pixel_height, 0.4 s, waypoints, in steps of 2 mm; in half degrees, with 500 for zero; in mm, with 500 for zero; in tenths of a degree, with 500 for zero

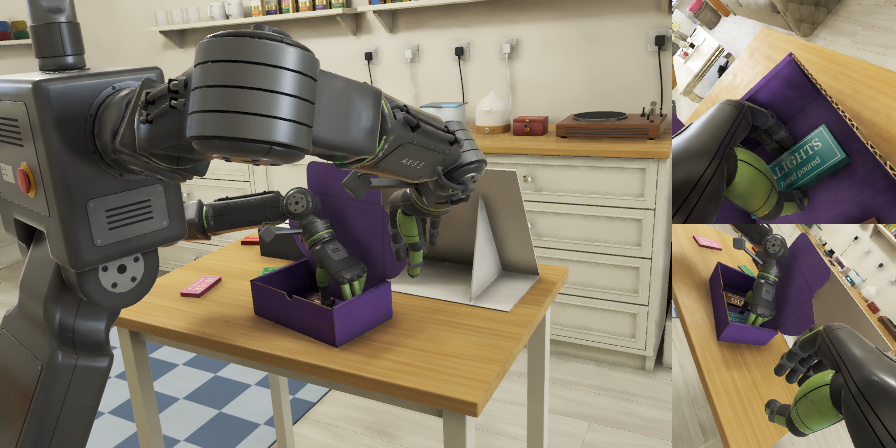R 75 313 834, -3 98 21, -17 -22 96, 26, tips 15 26 124, 21 67 126, 3 67 125, -12 68 121, -28 70 110. L -31 517 1111, 2 100 -1, -65 2 76, 40, tips 15 -12 125, 23 -72 125, 7 -63 126, -11 -43 56, -22 -42 51. Base. Camera 1335, -2 29 96, 100 8 0

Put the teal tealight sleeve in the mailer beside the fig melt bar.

R407259511t500501500i501500500m500500500 L340313409500500500514t500507500i500493501m500486500r500500501l501501502 B500500500
